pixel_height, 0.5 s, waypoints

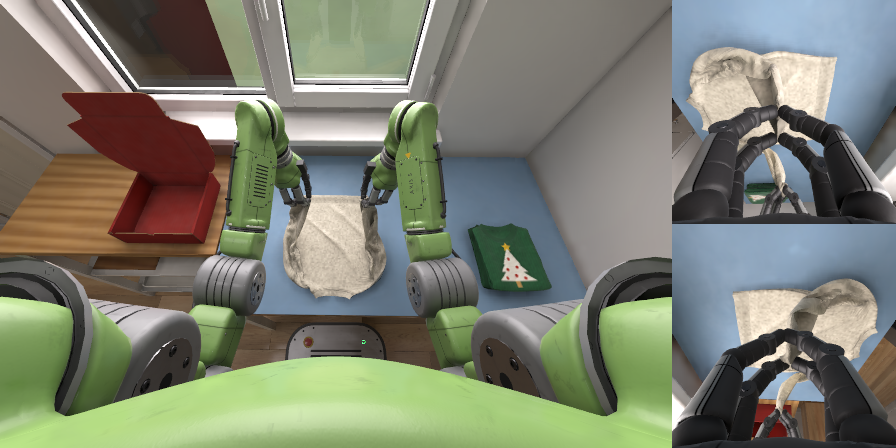R 96 572 388, -21 98 0, 9 1 -100, 0, tips 19 -4 146, 18 5 148, -18 15 146, -18 0 146. L -95 571 393, 20 98 0, 8 -2 100, 0, tips 19 0 145, 18 -14 146, -18 -15 146, -18 0 146. Base. Head 0 62. Camera 743, 0 88 47, 100 0 0

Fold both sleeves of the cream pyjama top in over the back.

R355194155501497504500t500530479i500454464m500458473r500540467 L314192155501504496500t500474481i500542473m500543472r500460467 B500500500
